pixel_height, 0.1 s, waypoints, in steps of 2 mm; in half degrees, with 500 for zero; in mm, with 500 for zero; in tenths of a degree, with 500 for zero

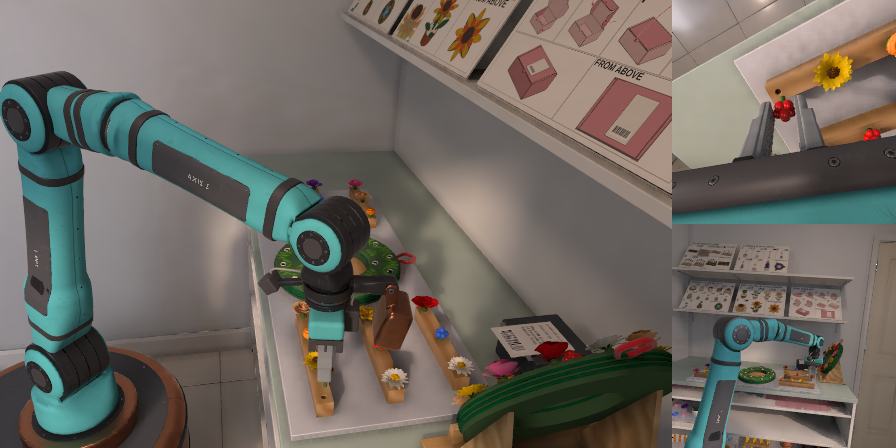R 7 564 627, 0 100 0, 1 0 100, 23. Base. Camera 1499, 2 46 89, 100 -4 0

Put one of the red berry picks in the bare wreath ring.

R344307479500499500494 B500501500
